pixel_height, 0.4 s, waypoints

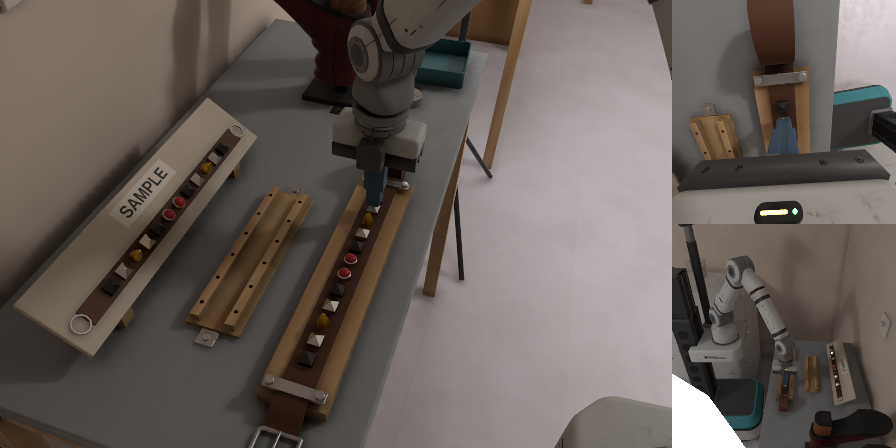R 58 537 612, 0 100 1, 94 1 -33, 0. Camera 586, 1 70 72, 100 -1 0

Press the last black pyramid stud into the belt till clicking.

R378187045500500500500
